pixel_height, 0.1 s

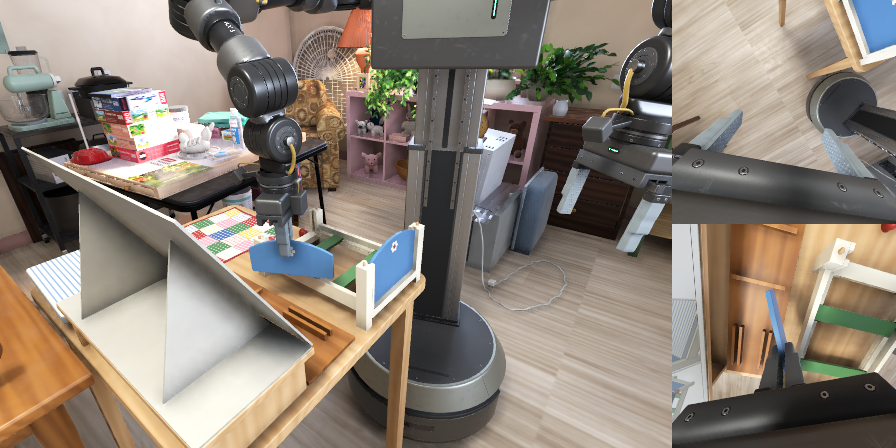R -104 356 602, 1 100 0, 23 0 97, 5. L 372 260 490, -17 99 -2, -14 0 99, 110. Base. Camera 491, -1 46 89, 100 3 0

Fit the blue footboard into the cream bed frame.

R280234148501480499495 L594222231 B500500500
